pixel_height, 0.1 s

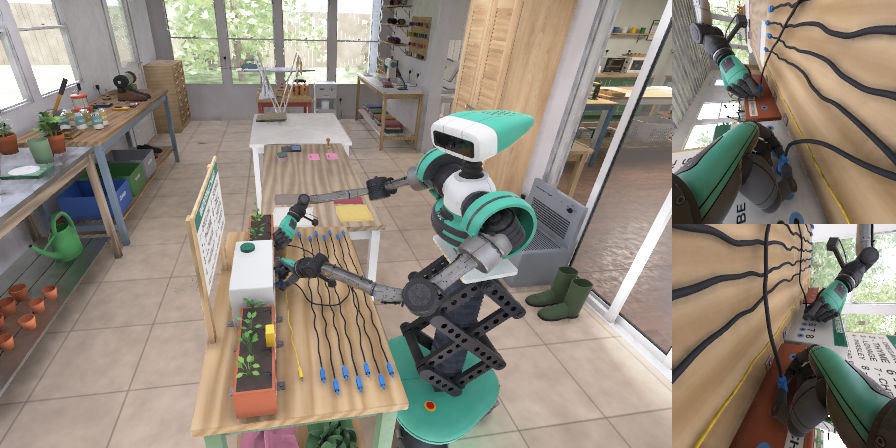R -229 826 1259, -73 66 -17, 21 -1 -98, 2, tips 20 34 107, 19 58 108, 6 45 63, -10 43 56, -22 42 51. L -182 830 1023, -69 71 -10, 15 0 -99, 2, tips 20 -34 106, 19 -58 107, 7 -45 63, -10 -41 56, -22 -42 51. Base. Camera 864, 1 49 87, 100 -3 0

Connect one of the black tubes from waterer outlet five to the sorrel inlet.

R271246038500501499498t501524484i505478484m500500501r500500500l501499501 L274285033500499500498t501478486i505522485m500500500r500498499l501501501 B500500500
